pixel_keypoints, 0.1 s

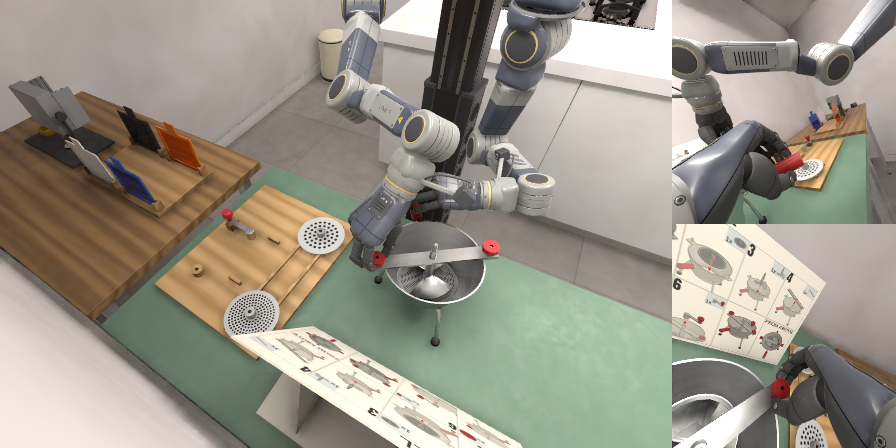R 77 62 652, 6 65 76, -79 49 -36, 23, tips 15 27 125, 24 66 125, 6 65 125, -10 42 56, -22 41 51. L 174 -58 784, -67 26 70, 74 34 58, 17, tips 15 -31 124, 21 -63 125, 5 -63 125, -12 -62 122, -28 -61 109. Base. Camera 710, -5 -65 -76

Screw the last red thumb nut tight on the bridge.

R542484500545534508534564492t499497500i500503500m500503500r500500500l501500500 L625432501579463495573457506t501489497i500507498m500502499r500502499l501502500 B500500500
